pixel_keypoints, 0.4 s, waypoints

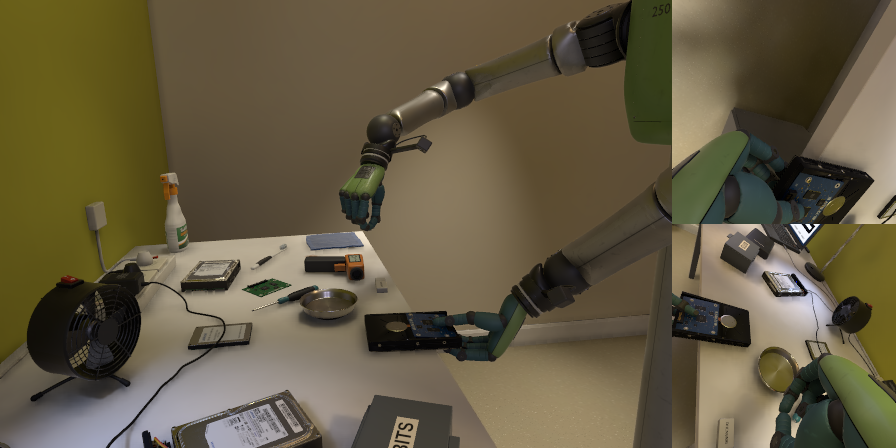R 68 15 951, 5 97 24, -54 23 -81, 0, tips 17 37 106, 19 52 108, 7 44 68, -10 41 61, -21 40 55. L 178 184 771, -95 2 31, -4 -100 -5, 13, tips 15 -26 127, 22 -56 123, 2 -53 121, -13 -51 119, -28 -59 109. Camera 373, -4 -97 -24

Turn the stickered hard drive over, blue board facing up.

R530423500t501503499i500498498m500500501r500500500l500500500 L681669499605647499605681499t501504500i500498500m500498500r500499500l500497500
